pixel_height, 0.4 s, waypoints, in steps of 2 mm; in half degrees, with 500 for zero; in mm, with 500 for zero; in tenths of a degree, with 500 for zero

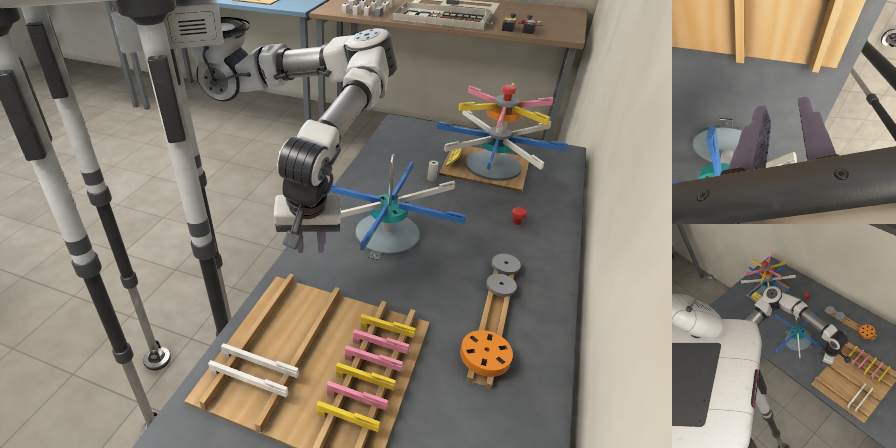R -52 607 724, 0 96 27, -100 0 0, 28. Base. Camera 1538, 0 61 79, 100 1 0

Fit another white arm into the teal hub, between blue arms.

R272283455500429500500 B500500500
